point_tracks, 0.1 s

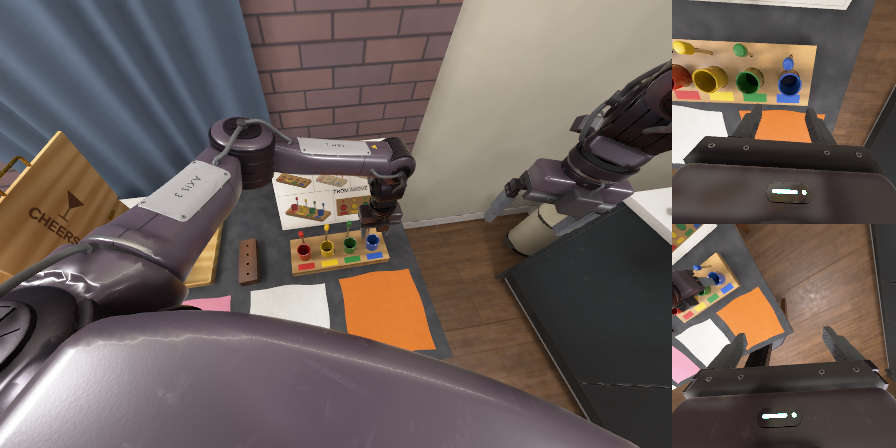R 352 -5 416, 0 55 83, 97 21 -14, 110. L 121 27 698, 0 55 83, 99 -10 6, 62. Base. Camera 751, 0 -55 -84
0: (584.3, 172.6, 0.316)
1: (487.1, 213.3, 0.425)
2: (563.0, 227.7, 0.407)
10: (380.1, 208.4, 0.598)
11: (386.7, 230.4, 0.701)
12: (360.8, 233.1, 0.696)
base: (0.000, 0.000, 0.000)

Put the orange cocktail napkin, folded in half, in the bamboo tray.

0: (584.1, 172.5, 0.316)
1: (486.9, 213.2, 0.425)
2: (562.9, 227.6, 0.407)
10: (379.9, 208.5, 0.598)
11: (386.6, 230.4, 0.701)
12: (360.6, 233.1, 0.696)
base: (-0.001, -0.001, 0.002)
